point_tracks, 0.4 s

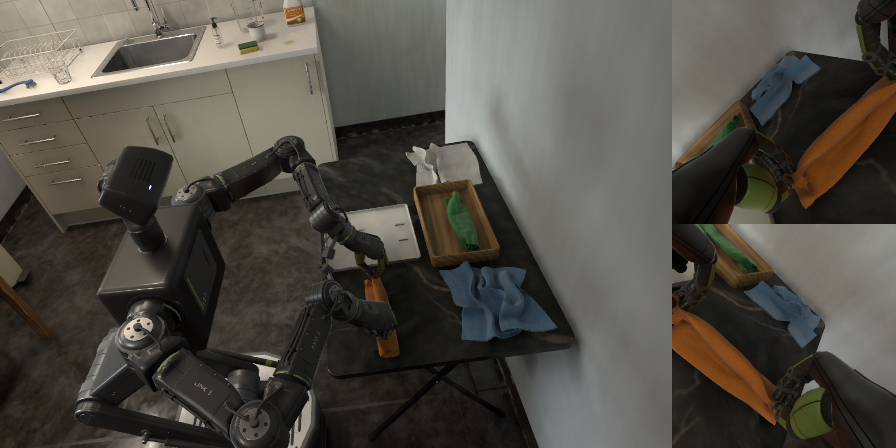R 102 263 1141, 15 74 66, 97 -24 5, 0, tips 15 41 122, 23 54 124, 7 55 123, -10 43 56, -22 41 51. L 101 134 1299, 15 73 67, -98 3 19, 0, tips 16 -43 122, 24 -56 125, 6 -55 124, -10 -43 56, -22 -41 51. Base. Camera 1029, -15 -73 -66
0: (372.7, 300.5, 1.062)
1: (373.4, 332.8, 1.141)
2: (381.3, 330.7, 1.142)
3: (0.015, 0.041, 0.122)
4: (0.023, 0.054, 0.124)
5: (0.007, 0.055, 0.123)
6: (-0.010, 0.043, 0.056)
7: (-0.022, 0.041, 0.051)
10: (367.2, 240.7, 1.219)
11: (367.9, 271.6, 1.301)
12: (375.2, 271.5, 1.297)
13: (0.016, -0.043, 0.122)
14: (0.024, -0.056, 0.125)
15: (0.006, -0.055, 0.124)
16: (-0.010, -0.043, 0.056)
17: (-0.022, -0.041, 0.051)
base: (0.000, 0.000, 0.000)

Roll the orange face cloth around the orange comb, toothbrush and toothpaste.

0: (370.5, 302.0, 1.065)
1: (371.2, 334.1, 1.144)
2: (379.2, 332.0, 1.145)
3: (0.016, 0.046, 0.120)
4: (0.023, 0.053, 0.123)
5: (0.006, 0.053, 0.122)
6: (-0.010, 0.042, 0.056)
10: (365.1, 241.9, 1.222)
11: (365.8, 272.6, 1.303)
12: (373.1, 272.5, 1.300)
13: (0.016, -0.049, 0.120)
14: (0.023, -0.052, 0.123)
15: (0.006, -0.053, 0.123)
16: (-0.011, -0.044, 0.056)
17: (-0.021, -0.041, 0.051)
